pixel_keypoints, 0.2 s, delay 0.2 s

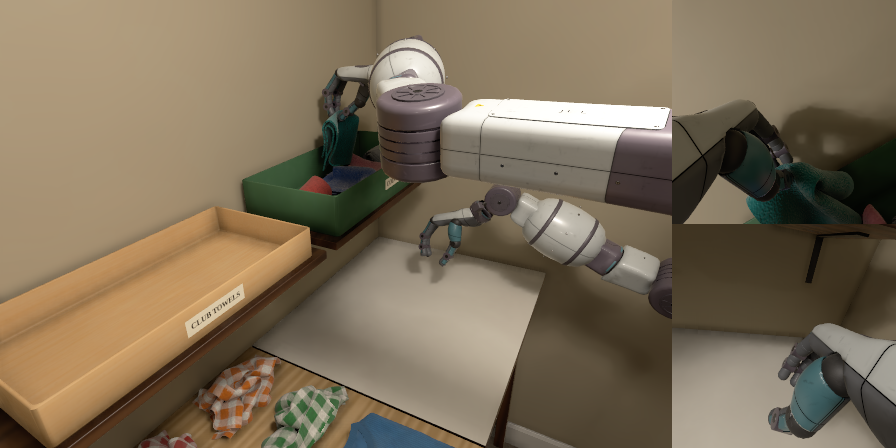R 288 90 1258, -30 92 23, -61 -37 70, 44, tips 21 26 153, 30 90 155, 5 91 155. L 10 -298 1150, -39 69 61, 74 63 -23, 4, tips 19 -47 152, 30 -72 154, 6 -71 155. Base. Camera 1518, -5 -91 -41

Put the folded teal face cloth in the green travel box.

R612488500605551502590539498t500500500i500499500m500500500 L528283499511346499506340498t504491497i500506498m500503498 B500500500
